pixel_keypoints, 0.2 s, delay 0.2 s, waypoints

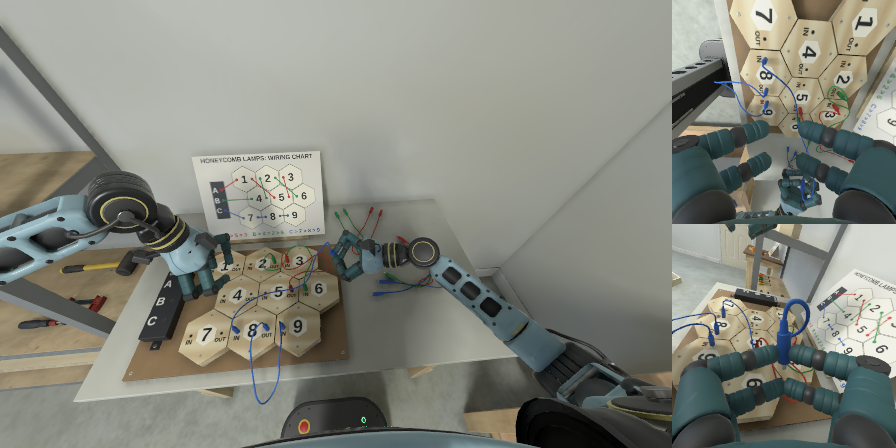R -10 86 580, -94 8 34, 7 -91 41, 6, tips 19 -11 108, 19 11 108, -19 6 107, -19 -6 107. L -233 107 466, 24 62 75, -13 -74 66, 24, tips 19 20 109, 19 -20 109, -19 -20 109, -19 20 109. Base. Head -5 48. Camera 672, 0 -67 -74

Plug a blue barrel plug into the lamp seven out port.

R541544501495553503495543498t500503498i500493495m500496497r500504497 L401515513438539520443560537t500500499i500501500m500500500r500500500 B501500500
